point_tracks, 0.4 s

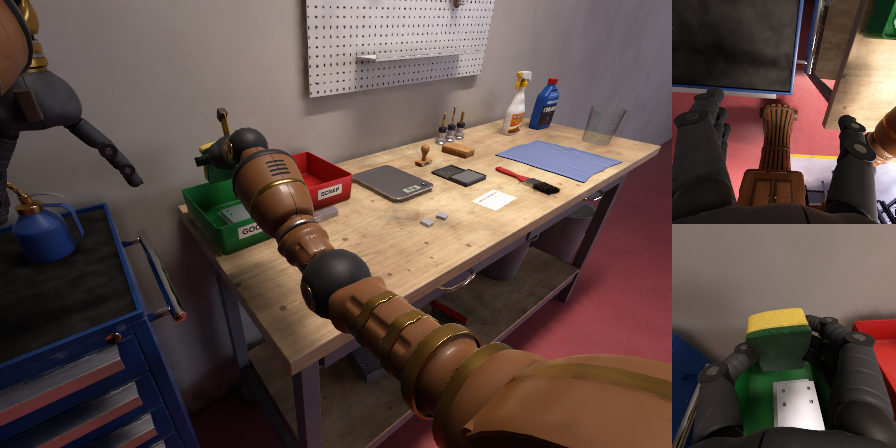R -295 -167 861, -53 -8 84, 81 -33 48, 45, tips 0 -34 146, 23 29 147, 0 29 147, -23 29 147. L -354 -46 456, 0 86 51, 81 -30 51, 126, tips 0 76 145, 23 -74 147, 0 -74 147, -23 -74 147. Camera 465, 0 -86 -52
0: (230.8, 152.0, 0.760)
1: (204.6, 159.5, 0.845)
2: (229.9, 153.3, 0.876)
3: (0.000, -0.034, 0.146)
4: (0.023, 0.029, 0.147)
5: (0.000, 0.029, 0.147)
6: (-0.023, 0.029, 0.147)
10: (27.3, 93.7, 0.394)
11: (130.0, 175.7, 0.493)
12: (-2.8, 203.8, 0.418)
13: (0.000, 0.076, 0.145)
14: (0.023, -0.074, 0.147)
15: (0.000, -0.074, 0.147)
16: (-0.023, -0.074, 0.147)

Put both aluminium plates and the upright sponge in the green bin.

0: (227.6, 155.7, 0.761)
1: (204.0, 160.3, 0.849)
2: (223.9, 156.4, 0.874)
3: (0.000, -0.027, 0.145)
4: (0.023, 0.026, 0.146)
5: (0.000, 0.026, 0.146)
6: (-0.023, 0.026, 0.147)
10: (27.6, 93.6, 0.394)
11: (130.1, 175.7, 0.493)
12: (-2.5, 203.7, 0.419)
